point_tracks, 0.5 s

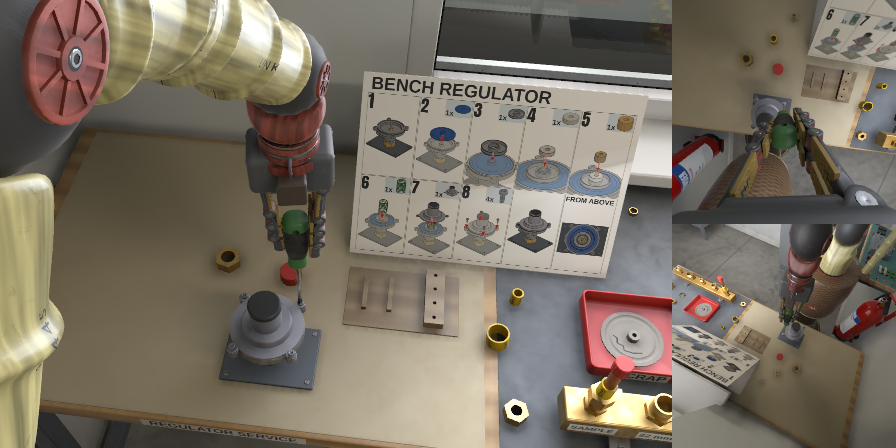R -50 14 870, -1 56 83, 100 -6 4, 30. Camera 950, 1 -61 -79
0: (290.7, 175.1, 0.771)
1: (275.1, 235.6, 0.869)
2: (315.3, 233.4, 0.871)

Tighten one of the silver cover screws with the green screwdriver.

0: (291.7, 172.9, 0.768)
1: (279.5, 236.5, 0.864)
2: (311.7, 229.5, 0.870)
